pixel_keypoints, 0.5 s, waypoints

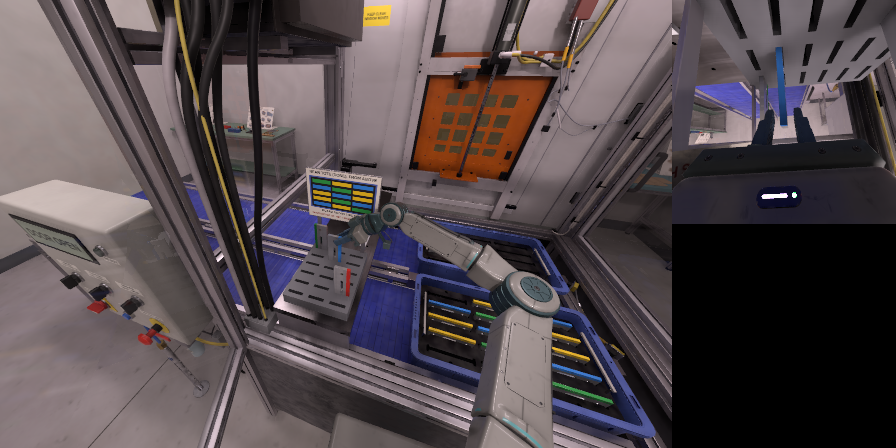R 13 54 798, -73 38 58, -33 55 -77, 27. Base. Head 16 35. Camera 1616, 0 -81 -58

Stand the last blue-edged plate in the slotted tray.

R529506508504521494501526520 B500500500 E500500
